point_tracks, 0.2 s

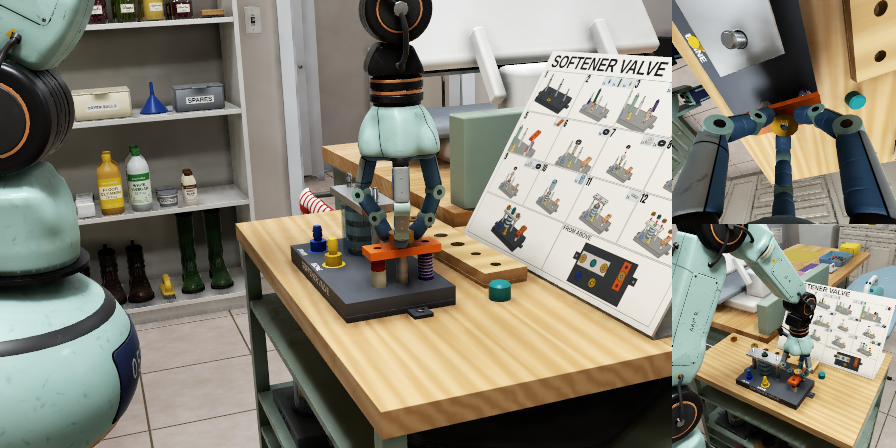R 76 8 912, 5 96 26, 85 10 -51, 23, tips 0 -19 146, 17 9 146, -17 9 146. Base. Camera 340, -5 -96 -26
0: (396.8, 128.2, 0.880)
1: (383.5, 228.2, 0.923)
2: (416.3, 231.9, 0.901)
3: (0.000, -0.019, 0.146)
4: (0.017, 0.009, 0.146)
5: (-0.017, 0.009, 0.146)
base: (0.000, 0.000, 0.000)

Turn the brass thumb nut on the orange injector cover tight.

0: (398.5, 128.2, 0.880)
1: (394.7, 227.4, 0.923)
2: (408.4, 232.5, 0.900)
3: (0.000, -0.007, 0.140)
4: (0.002, 0.005, 0.139)
5: (-0.003, 0.001, 0.138)
